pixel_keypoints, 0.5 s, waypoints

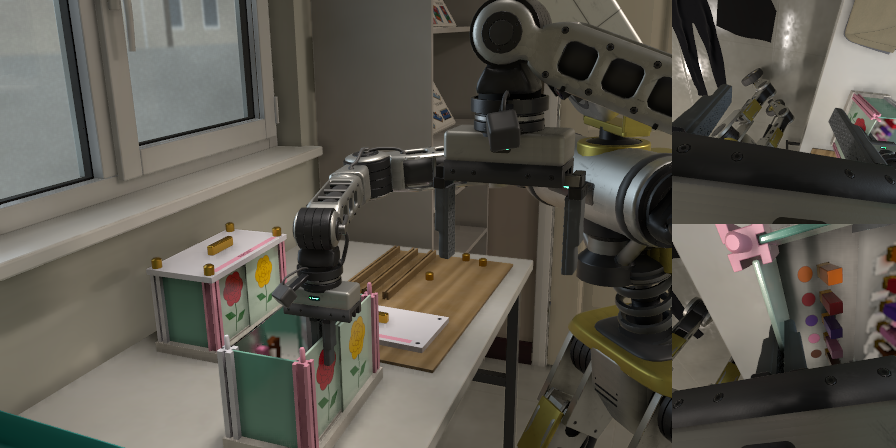R -17 206 1038, 5 96 28, -91 -7 40, 3. L 166 28 650, 5 96 28, -86 -10 50, 110. Base. Camera 626, -4 -96 -28

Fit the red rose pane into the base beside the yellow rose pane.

R485588500501698496475692504 L670359501 B500500500
